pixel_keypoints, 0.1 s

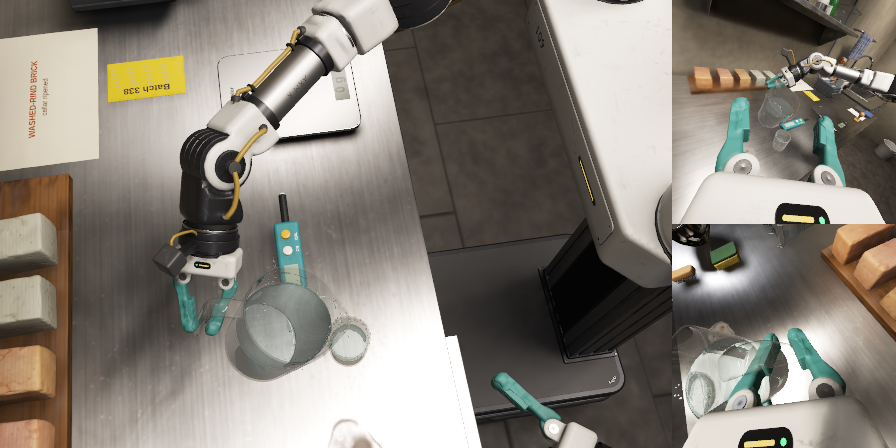R -158 115 835, -12 96 23, -99 -13 3, 10. L 140 189 659, -87 -41 26, 48 -82 31, 72. Camera 977, 0 -40 -91

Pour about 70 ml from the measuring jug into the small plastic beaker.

R374495498375643498358640498 L772879500667733500627861500
